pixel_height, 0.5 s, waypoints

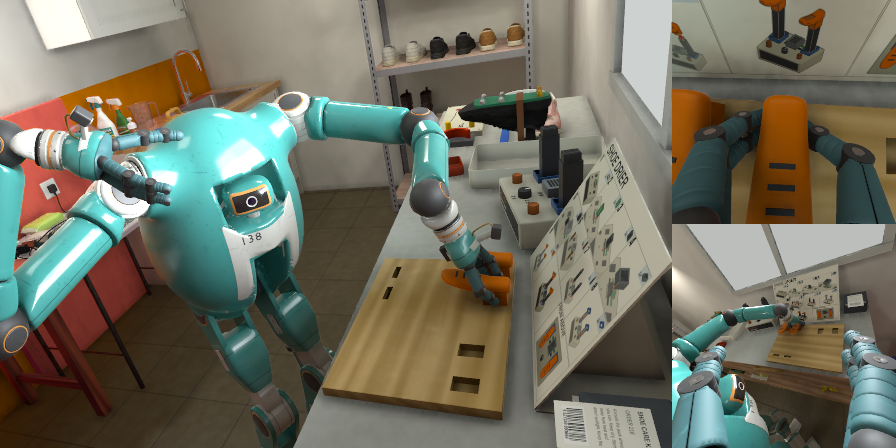R -312 199 731, 91 37 16, 3 34 -94, 126, tips 0 -75 146, 12 74 147, -12 74 147. L 193 601 799, 41 90 -14, -35 1 -94, 30, tips 0 24 145, 12 -23 147, -12 -24 146. Base. Camera 644, -9 44 89, 98 20 0

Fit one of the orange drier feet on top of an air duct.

R167162445 L492285058500500500483t500471486i500523491m500524492 B500500500
